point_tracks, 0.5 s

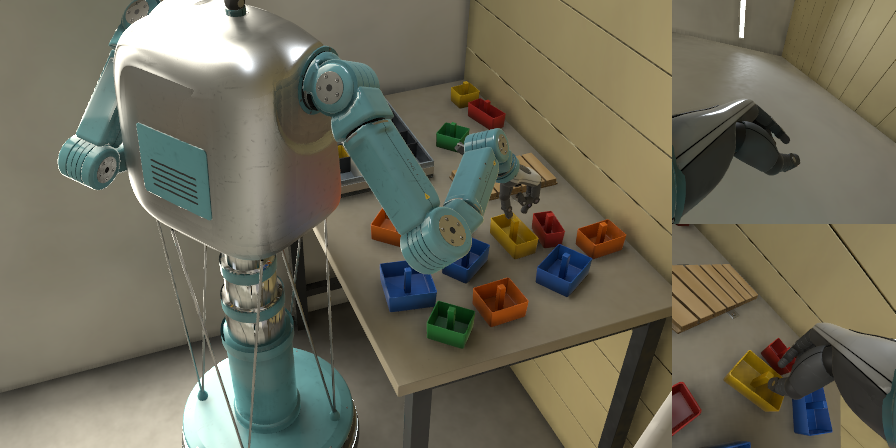R 385 -30 1643, 3 78 62, 92 -27 29, 11, tips 15 29 124, 15 65 126, 6 43 74. L -240 -413 1834, 60 -43 67, -3 83 55, 11, tips 15 -29 124, 15 -65 125, 6 -44 74. Base. Camera 1107, -3 -78 -62
0: (522.8, 162.1, 1.569)
1: (509.9, 211.0, 1.639)
2: (522.2, 207.2, 1.648)
3: (0.015, 0.029, 0.124)
4: (0.015, 0.065, 0.126)
5: (0.006, 0.043, 0.074)
10: (197.6, 63.4, 1.753)
11: (234.3, 54.9, 1.843)
12: (233.7, 42.5, 1.826)
13: (0.015, -0.029, 0.124)
14: (0.015, -0.065, 0.125)
15: (0.006, -0.044, 0.074)
base: (0.000, 0.000, 0.000)

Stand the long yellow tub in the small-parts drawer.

0: (521.6, 166.8, 1.576)
1: (508.8, 215.1, 1.646)
2: (521.2, 211.3, 1.655)
4: (0.015, 0.066, 0.126)
10: (197.5, 63.5, 1.753)
11: (234.2, 55.0, 1.843)
12: (233.6, 42.5, 1.826)
